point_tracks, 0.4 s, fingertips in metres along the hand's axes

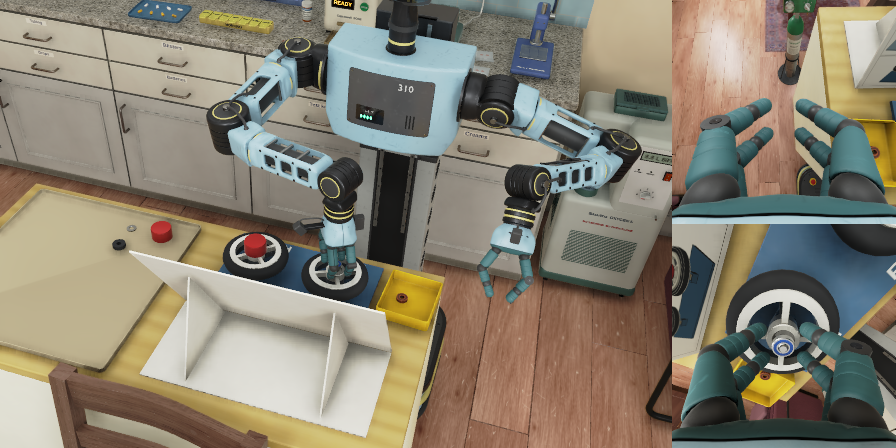R 0 84 1480, -4 76 64, -25 -63 74, 33, tips 18 -25 131, 19 24 131, -19 23 131, -19 -24 130. L 319 133 1370, -24 97 2, -95 -24 22, 24, tips 19 20 130, 19 -21 131, -19 -20 131, -19 20 131. Base. Camera 1112, 4 -76 -64
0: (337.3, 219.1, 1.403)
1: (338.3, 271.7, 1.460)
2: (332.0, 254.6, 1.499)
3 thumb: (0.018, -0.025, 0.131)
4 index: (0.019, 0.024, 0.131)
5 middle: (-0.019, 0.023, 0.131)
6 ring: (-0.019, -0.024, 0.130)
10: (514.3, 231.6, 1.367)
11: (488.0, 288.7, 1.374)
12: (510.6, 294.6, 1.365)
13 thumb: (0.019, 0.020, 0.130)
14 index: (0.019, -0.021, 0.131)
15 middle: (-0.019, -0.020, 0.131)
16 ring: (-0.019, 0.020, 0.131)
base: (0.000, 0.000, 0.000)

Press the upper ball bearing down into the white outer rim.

0: (345.9, 208.1, 1.389)
1: (346.6, 261.9, 1.446)
2: (339.9, 244.3, 1.487)
3 thumb: (0.018, -0.026, 0.131)
4 index: (0.019, 0.026, 0.131)
5 middle: (-0.019, 0.025, 0.131)
6 ring: (-0.019, -0.026, 0.131)
10: (514.4, 231.8, 1.367)
11: (488.0, 288.9, 1.374)
12: (510.7, 294.8, 1.365)
16 ring: (-0.019, 0.021, 0.131)
